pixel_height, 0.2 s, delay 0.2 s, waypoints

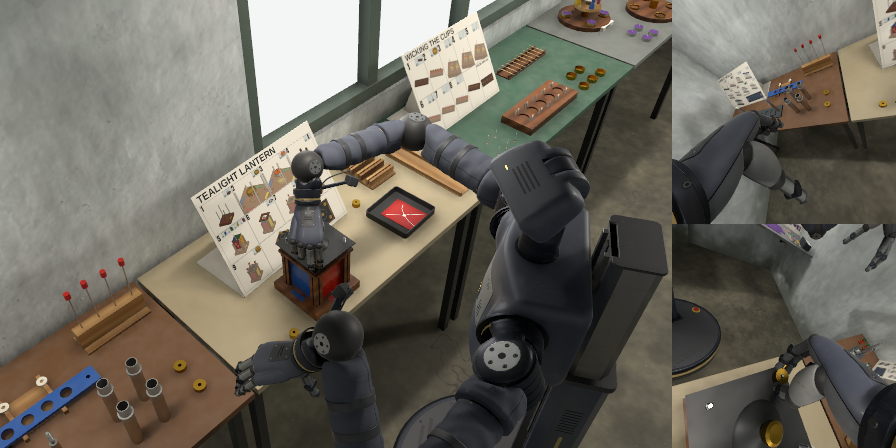R -50 1097 999, 1 100 0, 0 0 -100, 18, tips 15 31 124, 24 62 125, 7 64 125, -10 40 64, -21 39 58. L -95 939 570, 0 100 0, 97 0 -26, 96, tips 15 12 123, 21 -106 124, 4 -106 125, -13 -107 122, -28 -104 102. Base. Camera 1287, 0 70 71, 100 0 0

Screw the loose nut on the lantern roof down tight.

R314258190500572501485t502510497i498493498m500494499r500500497l501501496 L280382348 B500500500
